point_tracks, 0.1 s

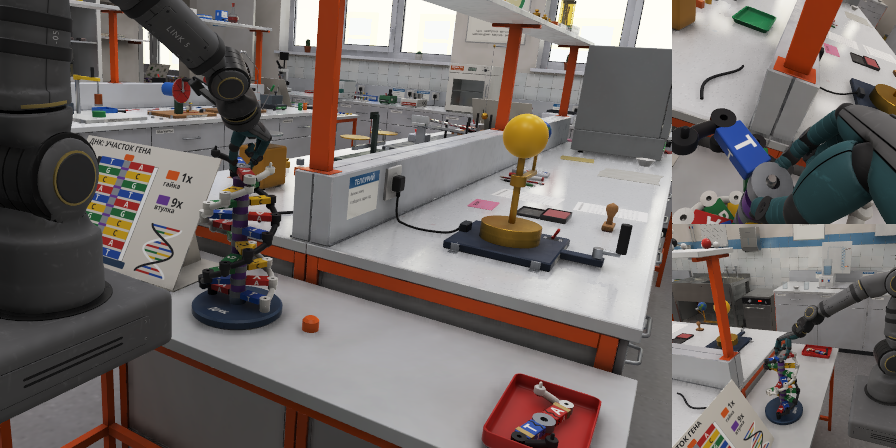R -171 -108 1056, -37 76 53, 70 -14 70, 15, tips 12 20 105, 13 57 105, 5 38 53. Base. Camera 487, 7 -96 -27
0: (261.9, 107.2, 0.993)
1: (234.0, 164.8, 1.044)
2: (249.5, 163.5, 1.068)
3: (0.012, 0.020, 0.105)
4: (0.013, 0.057, 0.105)
5: (0.005, 0.038, 0.053)
base: (0.000, 0.000, 0.000)

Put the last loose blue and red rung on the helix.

0: (259.8, 109.4, 1.001)
1: (236.7, 168.3, 1.052)
2: (245.7, 167.8, 1.066)
3: (0.013, 0.032, 0.102)
4: (0.015, 0.045, 0.102)
